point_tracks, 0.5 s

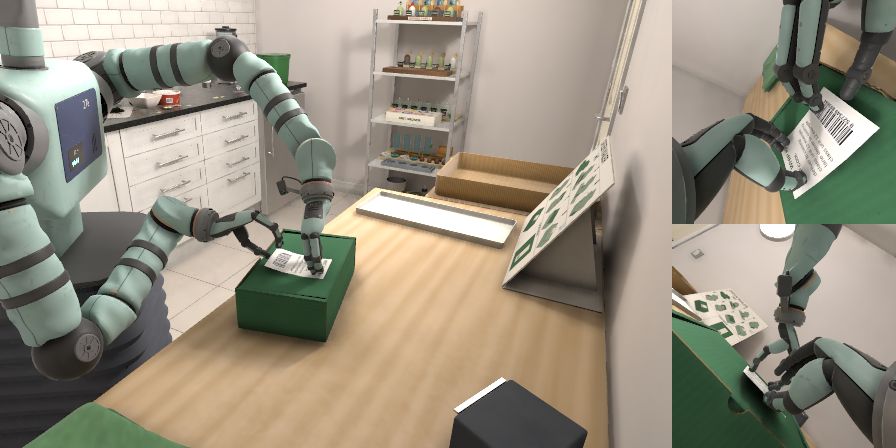R -121 43 893, 72 67 17, 68 -64 -36, 24, tips 13 18 104, 18 54 106, 3 54 105. L -36 71 887, 15 91 38, 9 -39 92, 40, tips 13 -13 104, 17 -66 105, 3 -66 105. Base. Camera 528, 2 -91 -41
0: (223.7, 202.7, 0.873)
1: (264.4, 252.4, 0.901)
2: (278.8, 238.3, 0.885)
3: (0.013, 0.018, 0.104)
4: (0.018, 0.054, 0.106)
5: (0.003, 0.054, 0.105)
10: (305.3, 201.8, 0.841)
11: (318.1, 253.5, 0.914)
12: (314.1, 268.3, 0.860)
13: (0.013, -0.013, 0.104)
14: (0.017, -0.066, 0.105)
15: (0.003, -0.066, 0.105)
base: (0.000, 0.000, 0.000)

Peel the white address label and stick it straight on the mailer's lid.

0: (205.1, 196.3, 0.877)
1: (246.3, 245.9, 0.902)
2: (258.4, 233.8, 0.887)
3: (0.013, 0.024, 0.105)
4: (0.018, 0.054, 0.105)
10: (297.3, 203.3, 0.847)
11: (310.6, 254.4, 0.920)
12: (306.1, 269.3, 0.865)
14: (0.017, -0.066, 0.106)
15: (0.003, -0.066, 0.106)
